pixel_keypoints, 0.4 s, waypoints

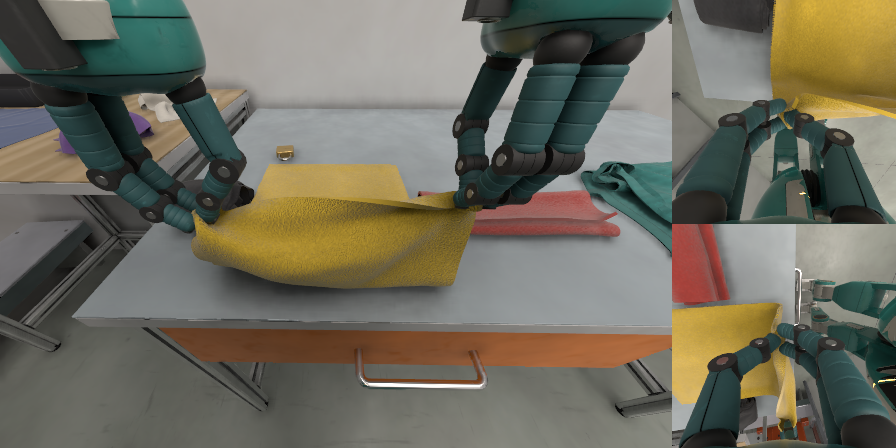R 115 -26 179, -1 82 58, 1 58 -82, 0, tips 0 -12 144, 12 0 146, -12 1 145. L -118 -15 188, -1 73 68, 100 0 2, 0, tips 0 8 146, 12 -6 147, -12 -4 147. Base. Head 0 43. Camera 400, 0 -73 -68

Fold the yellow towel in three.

R669220824614456663624469672t500525486i500480488m500483490 L319245743388476644367474641t500473483i500523488m500522488 B500500500 E500499
